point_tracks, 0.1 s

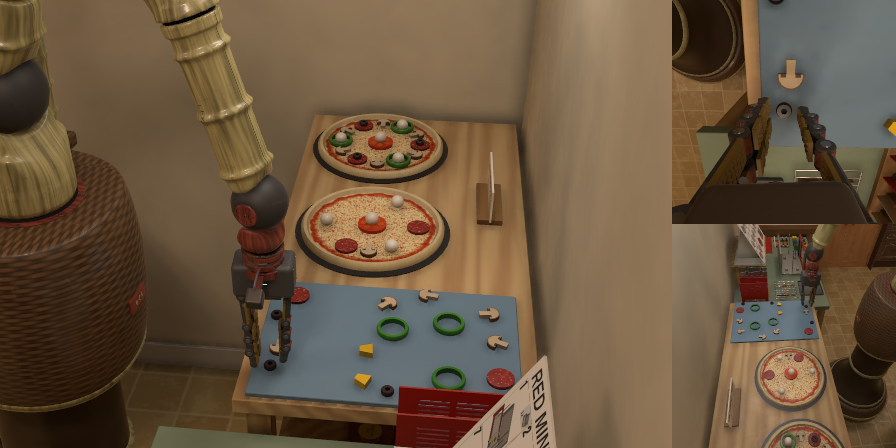R -106 198 1487, 1 83 56, 100 2 -5, 31. Base. Camera 1042, 0 -83 -56
0: (264.4, 288.2, 1.420)
1: (252.1, 347.5, 1.489)
2: (284.2, 348.5, 1.486)
base: (0.000, 0.000, 0.000)

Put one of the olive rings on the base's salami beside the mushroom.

0: (264.6, 288.9, 1.422)
1: (252.4, 348.6, 1.490)
2: (284.5, 349.5, 1.488)
